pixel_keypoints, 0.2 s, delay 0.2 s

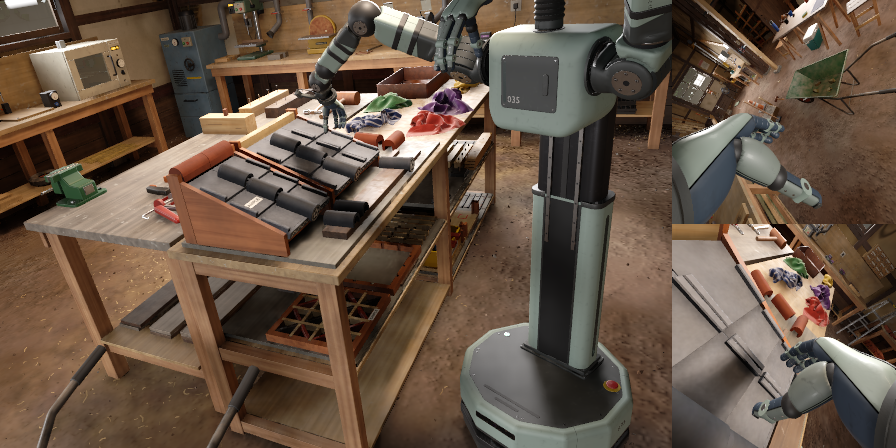R -14 -332 1779, -1 90 43, 50 -37 78, 65, tips 13 1 104, 18 78 106, 3 78 105, -11 78 102. L 203 -271 844, 14 89 44, 77 -38 52, 81, tips 13 10 103, 18 -89 104, 3 -89 105, -11 -90 102. Base. Camera 1516, -14 -89 -44

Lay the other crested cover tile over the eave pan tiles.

R521313514518368514528360509t500500500i500500500m500500500r500500500 L620138500641242500602262500 B500500500
